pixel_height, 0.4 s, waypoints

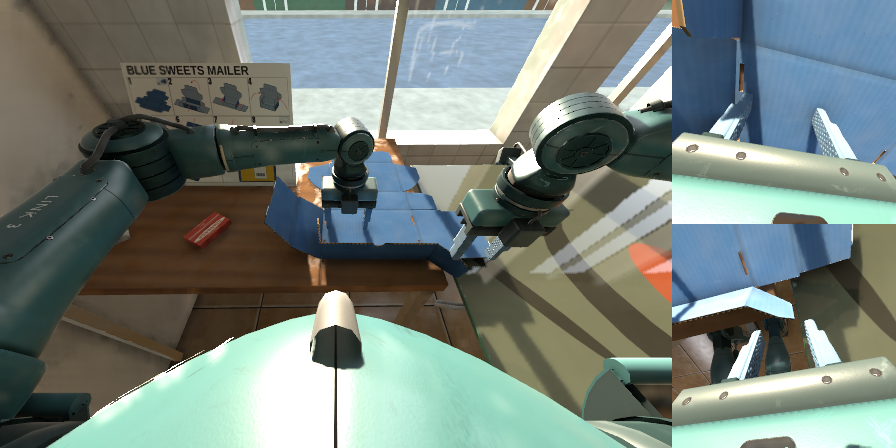R 235 317 215, 0 100 1, 100 0 -1, 50. L 26 401 354, 0 100 -1, 100 0 -1, 74. Base. Head 0 49. Camera 418, 0 75 66, 100 0 0

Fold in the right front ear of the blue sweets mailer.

R465266062499500500500 L346226003500500500500
